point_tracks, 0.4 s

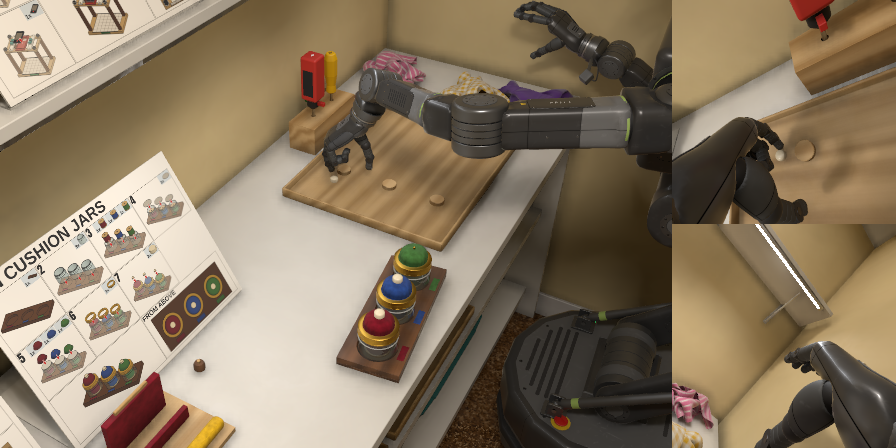R 469 -465 1922, -70 -5 72, -44 -77 -47, 96, tips 15 -12 123, 21 106 124, 4 106 125, -13 107 122, -28 104 102. L 30 -128 1731, 19 79 59, 96 -4 -27, 47, tips 15 -4 123, 15 -89 124, 6 -44 74, -10 -41 66, -22 -39 60. Base. Camera 1025, 0 -78 -63
0: (570.8, 27.0, 1.836)
1: (533.6, 53.9, 1.950)
2: (518.5, 12.3, 1.895)
3: (0.015, -0.012, 0.123)
4: (0.021, 0.106, 0.124)
5: (0.004, 0.106, 0.125)
6: (-0.013, 0.107, 0.122)
7: (-0.028, 0.104, 0.102)
10: (338.3, 118.1, 1.660)
11: (363.3, 164.3, 1.722)
12: (333.9, 165.9, 1.740)
13: (0.015, -0.004, 0.123)
14: (0.015, -0.089, 0.124)
15: (0.006, -0.044, 0.074)
16: (-0.010, -0.041, 0.066)
17: (-0.022, -0.039, 0.060)
base: (0.000, 0.000, 0.000)

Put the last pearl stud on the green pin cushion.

0: (570.8, 27.0, 1.837)
1: (533.6, 53.9, 1.950)
2: (518.5, 12.3, 1.895)
10: (333.2, 113.2, 1.644)
11: (353.4, 161.3, 1.710)
12: (324.3, 160.6, 1.724)
13: (0.015, -0.005, 0.121)
14: (0.015, -0.086, 0.119)
16: (-0.010, -0.041, 0.065)
17: (-0.021, -0.039, 0.060)
